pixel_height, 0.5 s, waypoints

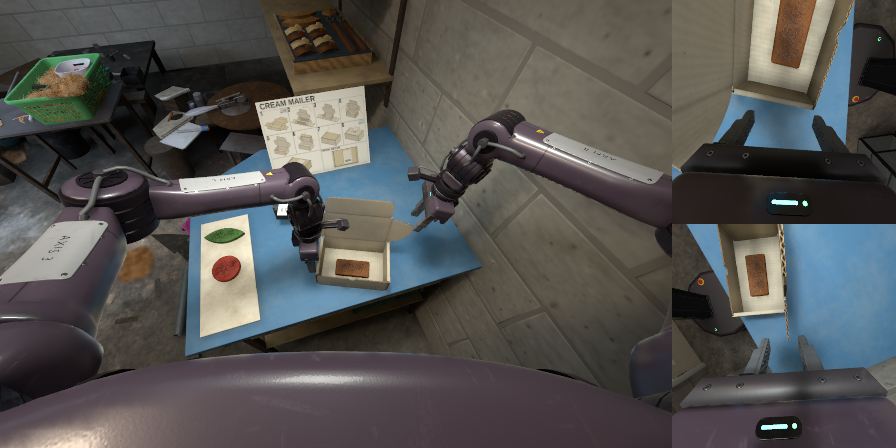R 219 551 382, -24 97 2, 11 1 99, 40. L -69 651 329, 0 100 1, 2 1 -100, 84. Base. Head 0 56. Camera 765, 0 83 56, 100 0 0

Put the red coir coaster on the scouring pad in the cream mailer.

R416219214500500500500 L258257089500435500500 B500500500 E499500
